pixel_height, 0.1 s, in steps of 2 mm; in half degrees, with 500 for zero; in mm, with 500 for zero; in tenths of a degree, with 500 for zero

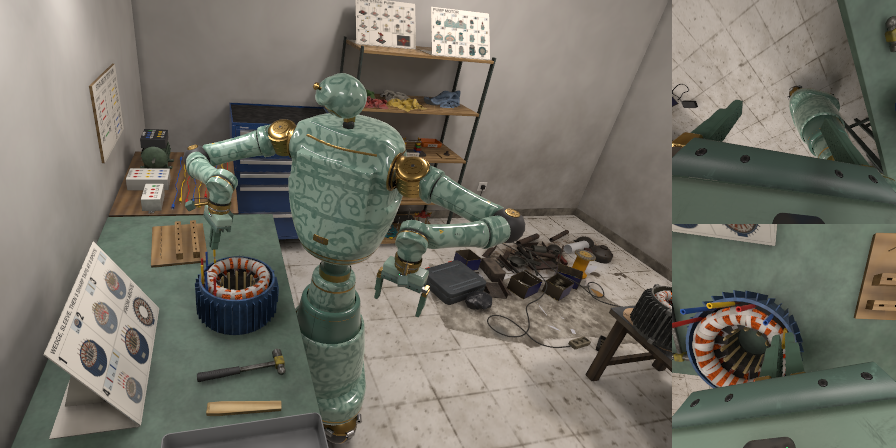R -305 764 1146, -13 99 -8, -56 -1 83, 6. L 251 732 900, 0 100 1, -87 -1 49, 110. Base. Camera 1772, 6 49 87, 99 -11 0

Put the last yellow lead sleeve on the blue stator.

R213247497500500500494 L397302520 B500500500
